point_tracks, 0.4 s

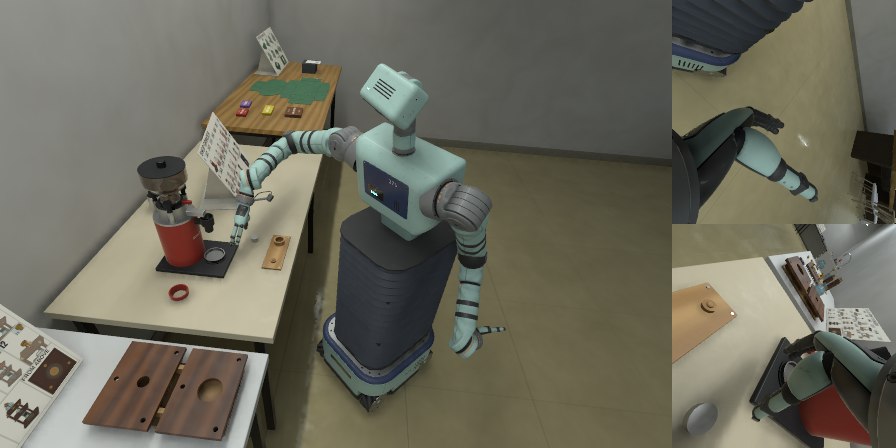R -340 39 1273, -22 75 62, -18 60 -78, 79, tips 13 -7 104, 18 86 105, 3 85 105. L 567 376 1272, 98 -15 16, 12 -28 -95, 81, tips 13 10 103, 18 -89 104, 3 -90 105. Base. Camera 1633, 5 -78 -62
0: (241.9, 207.8, 1.198)
1: (245.2, 225.5, 1.312)
2: (234.4, 242.8, 1.234)
3: (0.013, -0.007, 0.104)
4: (0.018, 0.086, 0.105)
5: (0.003, 0.085, 0.105)
10: (463.0, 334.8, 1.253)
11: (501.7, 328.1, 1.224)
12: (486.5, 328.1, 1.320)
13: (0.013, 0.010, 0.103)
14: (0.018, -0.089, 0.104)
15: (0.003, -0.090, 0.105)
base: (0.000, 0.000, 0.000)

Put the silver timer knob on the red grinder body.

0: (246.8, 201.6, 1.236)
1: (249.6, 220.1, 1.348)
2: (246.9, 237.2, 1.270)
3: (0.013, -0.007, 0.105)
4: (0.018, 0.086, 0.106)
5: (0.003, 0.084, 0.105)
